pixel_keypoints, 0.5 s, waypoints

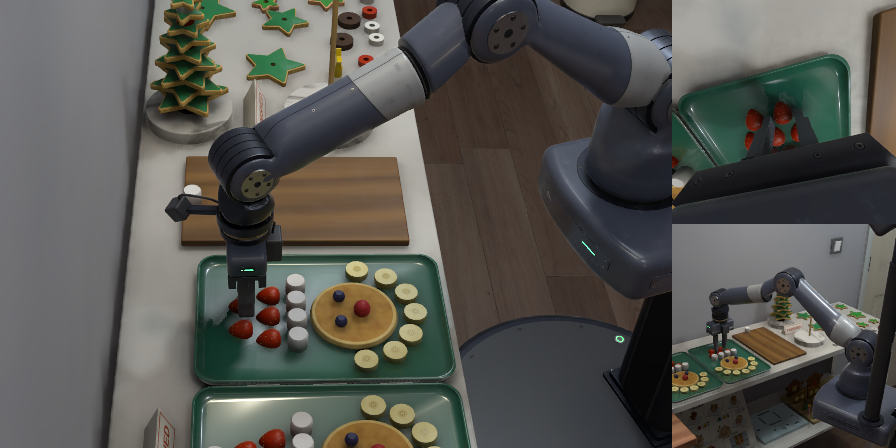R -117 95 1454, -5 73 68, -10 -68 73, 31. Base. Camera 1081, 5 -74 -68

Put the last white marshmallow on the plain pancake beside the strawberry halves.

R397434496398562494397516498
